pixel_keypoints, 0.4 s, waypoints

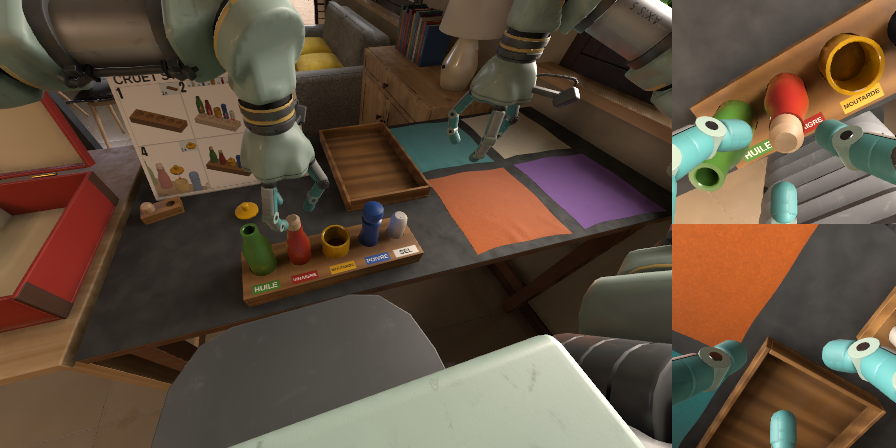R 273 -158 486, 0 64 77, -96 22 -18, 54, tips 0 -35 147, 30 18 147, -31 17 147. L -77 -26 405, 0 63 78, 96 -22 18, 45, tips 0 31 146, 27 -16 147, -26 -15 147. Base. Head -16 50. Camera 474, 0 -64 -77

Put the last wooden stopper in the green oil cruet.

R668281500652375501619384499t500500500i501500500m500500500 L345335585399429564357440564t500500499i500500500m499499500 B500500500
